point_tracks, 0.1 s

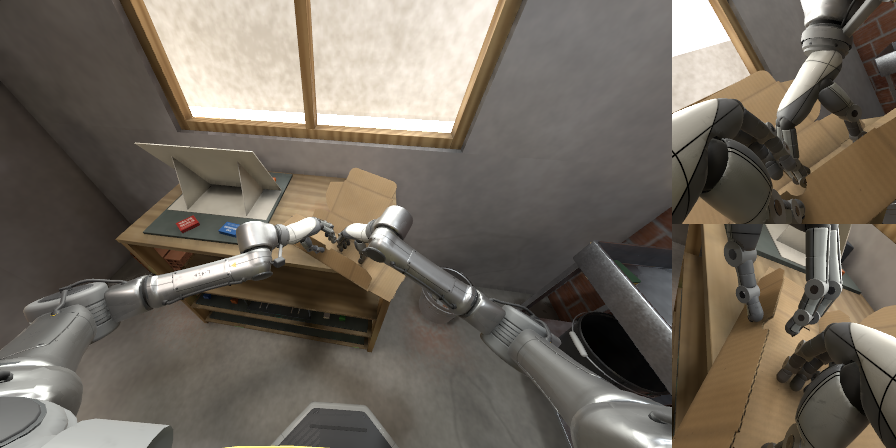R 51 100 747, -3 72 69, -69 -52 51, 62, tips 12 13 134, 25 90 135, 6 91 135, -11 91 131. L -32 65 719, 48 49 73, -67 74 -6, 29, tips 15 -29 134, 25 -74 135, 6 -74 135, -11 -75 131. Base. Head 3 45. Camera 1396, 0 -71 -71
0: (353.7, 227.5, 0.664)
1: (359.6, 260.4, 0.726)
2: (341.8, 245.9, 0.768)
3: (0.012, 0.013, 0.134)
4: (0.025, 0.090, 0.135)
5: (0.006, 0.091, 0.135)
6: (-0.011, 0.091, 0.131)
10: (303.4, 225.2, 0.631)
11: (319.9, 249.0, 0.717)
12: (330.1, 237.8, 0.720)
13: (0.015, -0.029, 0.134)
14: (0.025, -0.074, 0.135)
15: (0.006, -0.074, 0.135)
16: (-0.011, -0.075, 0.131)
base: (0.000, 0.000, 0.000)
head: (0.058, 0.781)

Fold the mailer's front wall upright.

0: (353.8, 229.3, 0.670)
1: (360.3, 262.6, 0.729)
2: (341.3, 247.5, 0.774)
3: (0.012, 0.010, 0.135)
4: (0.025, 0.091, 0.135)
5: (0.008, 0.098, 0.138)
6: (-0.011, 0.092, 0.131)
10: (303.8, 221.3, 0.637)
11: (319.4, 248.6, 0.713)
12: (327.6, 239.8, 0.721)
13: (0.017, -0.039, 0.132)
14: (0.025, -0.073, 0.135)
